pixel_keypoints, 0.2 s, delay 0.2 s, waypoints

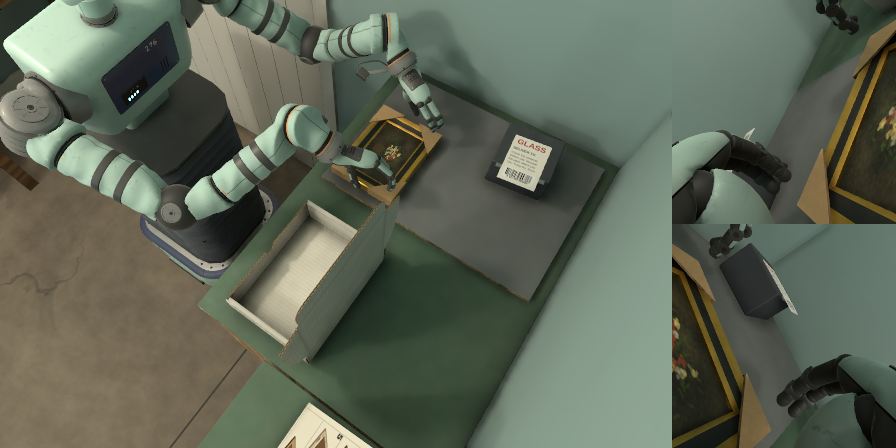R 77 -83 999, 31 63 71, 91 1 -41, 58, tips 13 4 105, 18 74 105, 3 75 105. L 197 -232 1064, 37 55 75, -44 -60 67, 58, tips 13 -4 105, 18 -74 105, 3 -74 105. Base. Camera 925, -5 -43 -90

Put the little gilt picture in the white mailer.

R523380521520443521557442520t500500500i500500500m500500500 L571292516575341516595367513t500501499i500500500m500499500 B499500500
